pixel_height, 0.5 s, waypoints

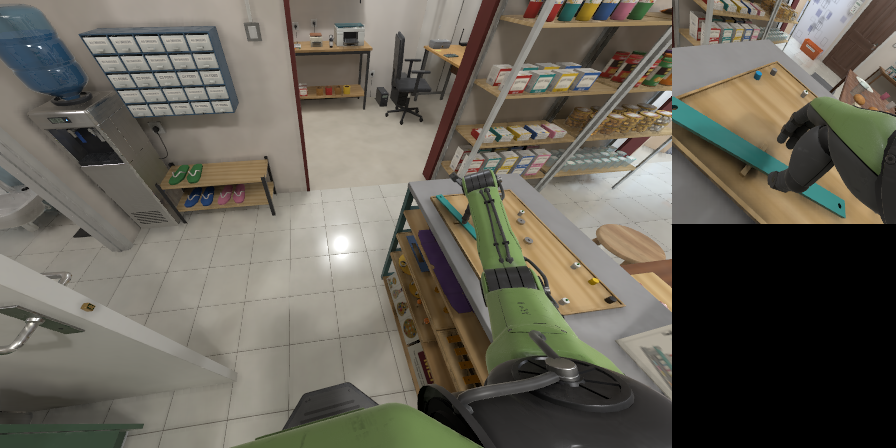R 469 566 526, 0 100 4, 94 -1 35, 41, tips 15 19 124, 23 75 126, 6 75 126, -10 40 67. Base. Camera 623, 0 75 66, 100 0 0

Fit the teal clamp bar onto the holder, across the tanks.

R467223027502500501499t500500500i500499500m500500500r500500500 B500500500
